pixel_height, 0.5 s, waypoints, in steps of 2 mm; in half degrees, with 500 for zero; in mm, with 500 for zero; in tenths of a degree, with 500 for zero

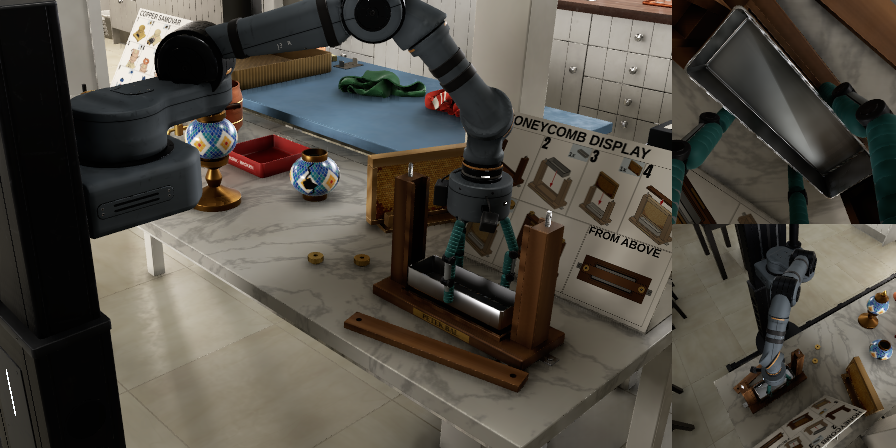R 232 629 1124, -1 100 0, -74 0 -68, 97. Base. Camera 1424, 0 42 91, 100 -1 0

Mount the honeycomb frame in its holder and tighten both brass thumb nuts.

R469290393500501499490 B500500500
